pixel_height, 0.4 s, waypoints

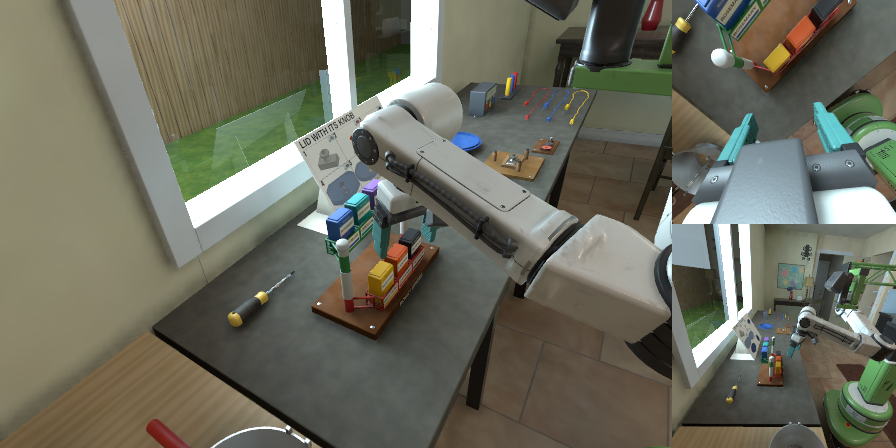R 77 390 535, -8 98 19, 93 0 38, 80. Base. Camera 622, -5 54 84, 100 10 0

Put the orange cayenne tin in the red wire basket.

R422243243500500500500 B500500500
